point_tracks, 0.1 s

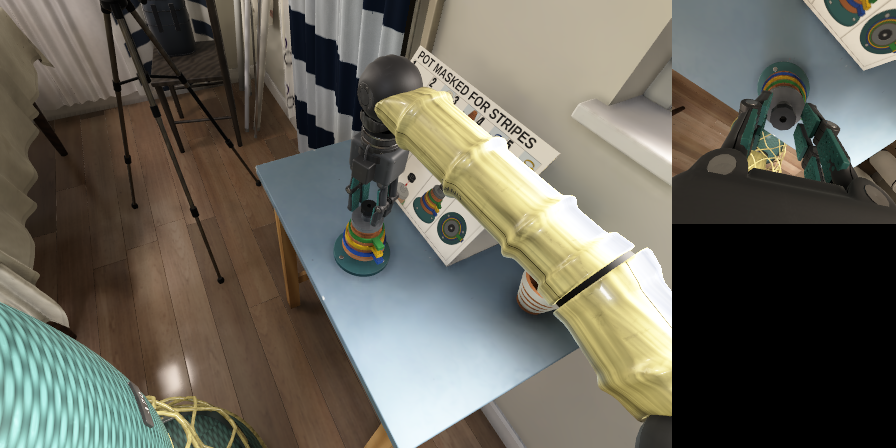R 63 -36 666, -4 63 77, 75 53 -39, 41. Camera 1413, 4 -62 -78
0: (377.9, 152.8, 0.573)
1: (356.4, 195.3, 0.678)
2: (382.3, 212.0, 0.654)

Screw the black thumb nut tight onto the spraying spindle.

0: (377.8, 152.7, 0.573)
1: (360.6, 198.8, 0.672)
2: (377.7, 208.2, 0.659)
